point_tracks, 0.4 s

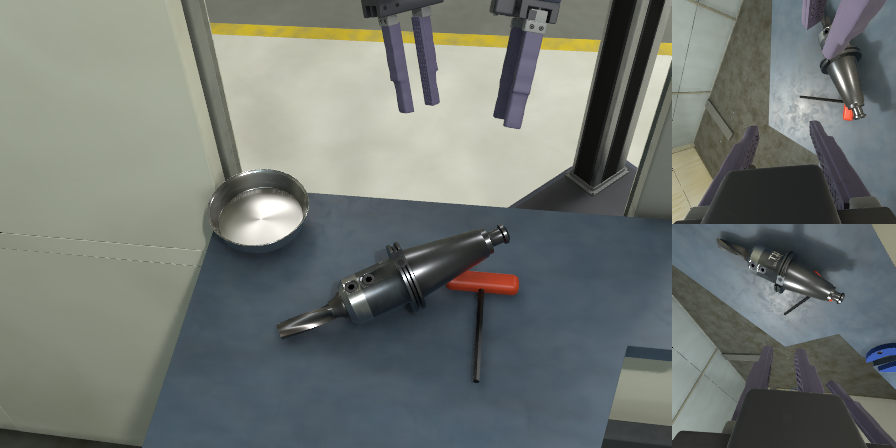R 93 -142 924, 19 93 32, 87 -31 37, 23. L 186 -121 883, -16 95 27, 3 -27 96, 55. Camera 930, -6 -64 -76
0: (399.6, -11.2, 0.885)
1: (400.9, 101.9, 0.916)
2: (433.0, 92.2, 0.932)
10: (532.9, -2.5, 0.850)
11: (501.6, 106.5, 0.919)
12: (513.9, 116.3, 0.847)

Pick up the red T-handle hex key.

0: (466.3, 32.1, 0.810)
1: (456.2, 154.5, 0.832)
2: (495.6, 150.9, 0.825)
10: (587.9, -31.3, 0.849)
11: (551.3, 85.4, 0.898)
12: (554.8, 76.6, 0.825)
